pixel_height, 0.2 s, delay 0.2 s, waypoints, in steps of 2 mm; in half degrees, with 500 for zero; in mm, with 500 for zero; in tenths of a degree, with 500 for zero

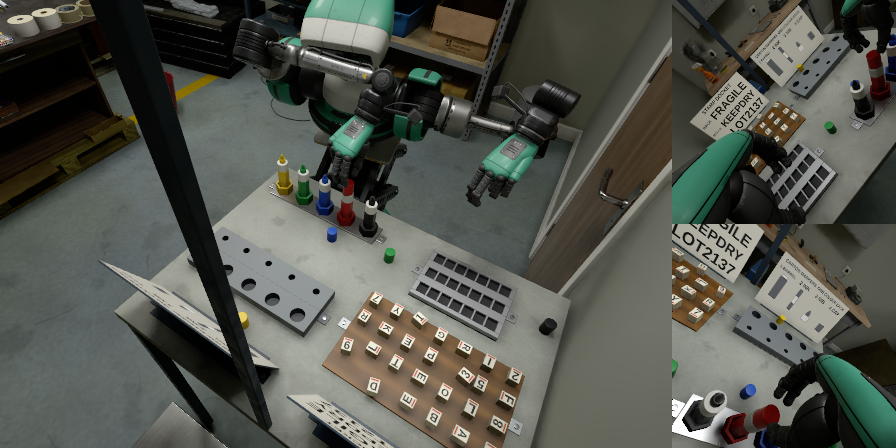R 50 616 703, -4 100 0, -67 -3 -74, 26, tips 15 25 125, 24 66 125, 7 66 126, -10 42 56, -22 41 51. L 337 575 613, 0 100 0, 77 0 64, 47, tips 15 -16 125, 24 -78 126, 7 -77 125, -10 -40 66, -21 -39 60. Base. Camera 1639, 2 75 67, 100 -3 0

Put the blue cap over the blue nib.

R340184516501442497516t500493500i500508500m500510500r500498508l501498505 L483193531500502500499t500499500i500501500m500500500r500500499l500500500 B500501500
